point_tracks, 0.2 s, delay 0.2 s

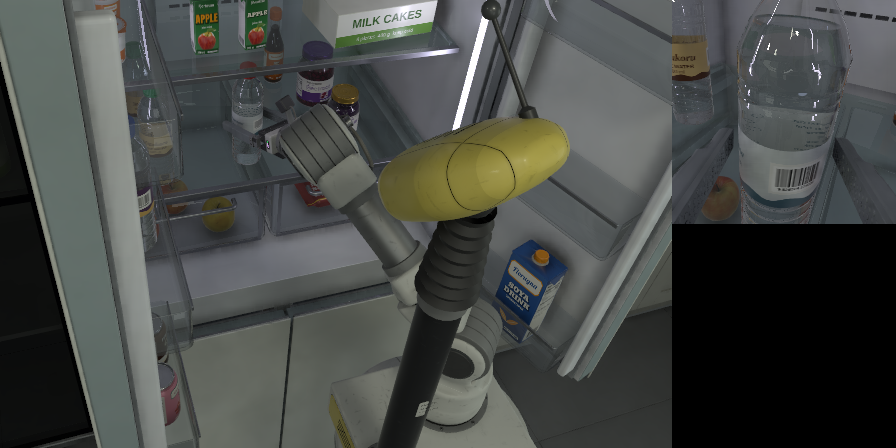R -183 -215 1493, -66 -37 65, 75 -41 53, 80. Camera 1001, 10 -71 -70
0: (281.6, 135.2, 1.415)
1: (225.4, 126.2, 1.467)
2: (264.9, 109.9, 1.519)

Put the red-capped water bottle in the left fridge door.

0: (278.9, 133.2, 1.419)
1: (222.9, 124.3, 1.471)
2: (262.4, 108.0, 1.523)
